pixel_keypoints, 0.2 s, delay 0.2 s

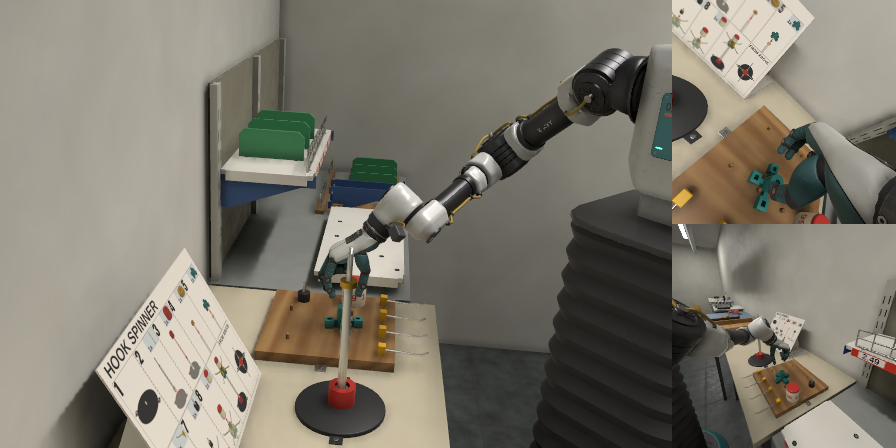R 19 143 1493, -5 93 37, -100 -2 -8, 40, tips 15 19 124, 24 74 125, 7 74 125, -10 40 66, -21 40 59. Base. Camera 764, 6 -93 -35

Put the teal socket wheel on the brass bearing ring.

R512533526525609524494607525t500499500i500501500m500501500r500500500l500499501 B500500500
